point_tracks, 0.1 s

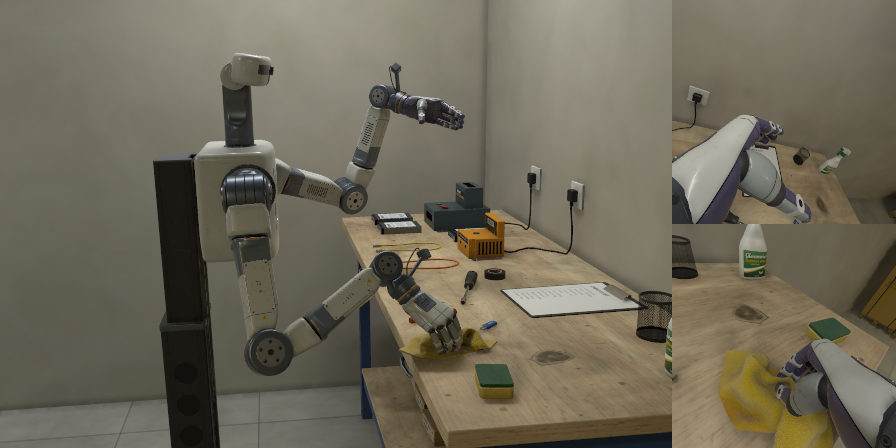R 259 266 1583, 38 83 40, 60 11 -80, 0, tips 16 45 121, 19 61 126, 4 58 125, -11 51 119, -27 55 109. L 294 -292 1960, 25 57 -78, -97 11 -22, 96, tips 15 12 123, 21 -106 124, 4 -106 125, -13 -107 122, -28 -104 102. Base. Camera 1543, -3 -97 -22
0: (432.4, 299.2, 1.534)
1: (446.7, 340.2, 1.591)
2: (453.2, 342.3, 1.575)
3: (0.016, 0.045, 0.121)
4: (0.019, 0.061, 0.126)
5: (0.004, 0.058, 0.125)
6: (-0.011, 0.051, 0.119)
7: (-0.027, 0.055, 0.109)
10: (425.4, 99.5, 2.054)
11: (420.8, 119.7, 1.947)
12: (459.7, 116.5, 1.973)
13: (0.015, 0.012, 0.123)
14: (0.021, -0.106, 0.124)
15: (0.004, -0.106, 0.125)
16: (-0.013, -0.107, 0.122)
17: (-0.028, -0.104, 0.102)
base: (0.000, 0.000, 0.000)

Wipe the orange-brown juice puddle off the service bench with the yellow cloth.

0: (424.3, 296.8, 1.540)
1: (438.8, 337.7, 1.596)
2: (445.2, 339.8, 1.580)
3: (0.019, 0.066, 0.110)
4: (0.020, 0.041, 0.118)
5: (0.004, 0.051, 0.122)
6: (-0.012, 0.053, 0.120)
7: (-0.028, 0.055, 0.109)
10: (425.3, 99.4, 2.053)
11: (420.6, 119.7, 1.946)
12: (459.6, 116.4, 1.972)
